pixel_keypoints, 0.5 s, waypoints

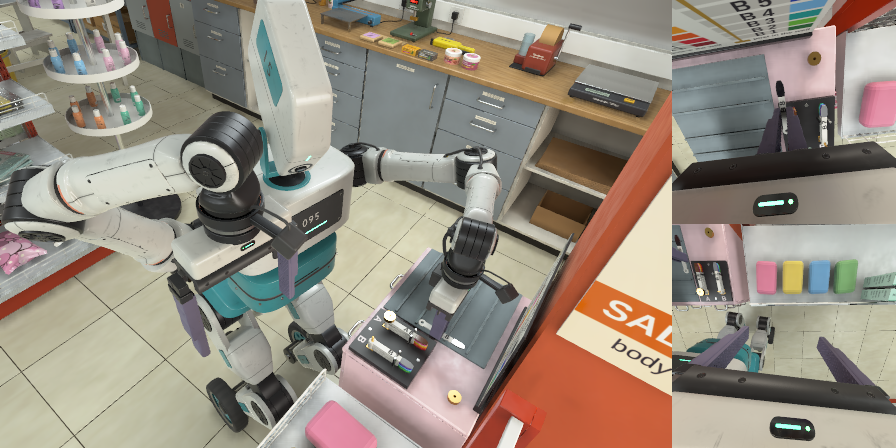R -122 123 568, -6 74 67, -72 43 -54, 128. L 210 215 850, -5 74 67, -60 52 -61, 10. Base. Camera 785, 6 -74 -67

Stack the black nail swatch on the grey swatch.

R402542500 L567614474555674480560663473 B500500500
